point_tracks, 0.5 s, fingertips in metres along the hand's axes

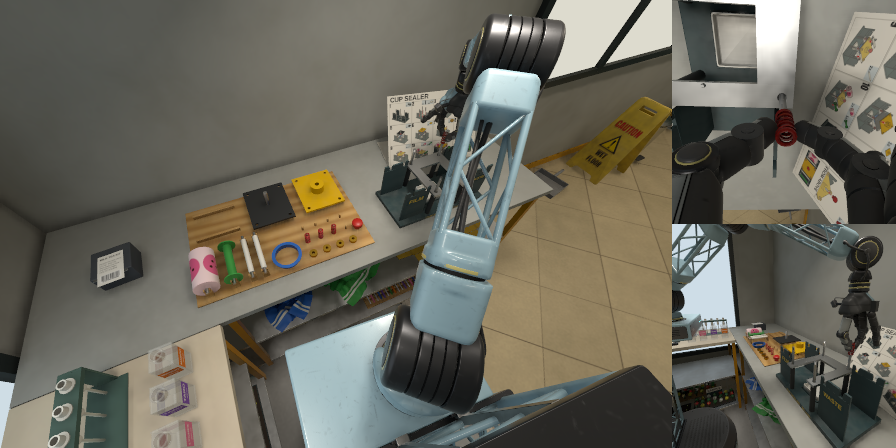R 418 -341 1065, 0 56 83, -40 -76 52, 13, tips 0 -18 175, 30 108 170, 0 18 178, -30 95 176. Base. Head -19 53. Camera 888, 0 -60 -80
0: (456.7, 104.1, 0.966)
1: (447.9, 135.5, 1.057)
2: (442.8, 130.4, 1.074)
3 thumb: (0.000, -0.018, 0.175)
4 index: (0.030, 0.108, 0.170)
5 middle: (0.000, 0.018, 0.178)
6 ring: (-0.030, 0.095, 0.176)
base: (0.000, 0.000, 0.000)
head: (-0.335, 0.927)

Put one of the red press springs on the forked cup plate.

0: (456.5, 105.1, 0.969)
1: (446.7, 135.4, 1.063)
2: (443.6, 132.3, 1.073)
3 thumb: (0.000, -0.006, 0.170)
5 middle: (0.000, -0.003, 0.169)
6 ring: (-0.030, 0.094, 0.176)
